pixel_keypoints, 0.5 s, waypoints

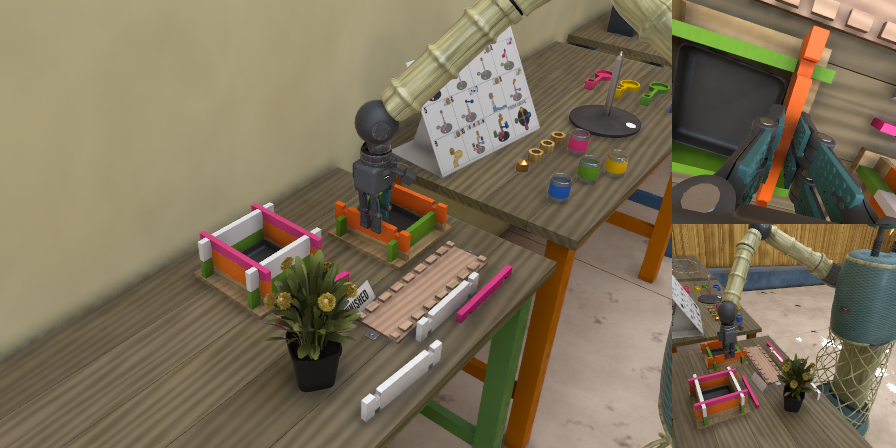R 82 -8 1486, 1 82 57, -65 44 -62, 11. Base. Camera 911, 0 -82 -57

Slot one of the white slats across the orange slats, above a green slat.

R537421501544485505528502496 B500500500
